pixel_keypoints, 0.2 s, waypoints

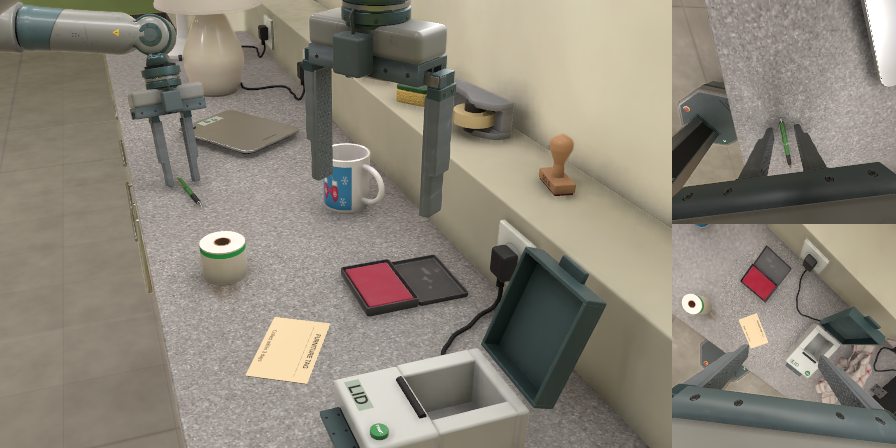R 38 -42 757, 1 89 46, 76 29 -57, 128. L -286 -87 1375, 15 97 20, 89 -22 40, 38. Camera 575, -1 -89 -46

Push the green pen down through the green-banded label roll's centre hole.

R538266500482411500597468500 L333334500353428496339433505
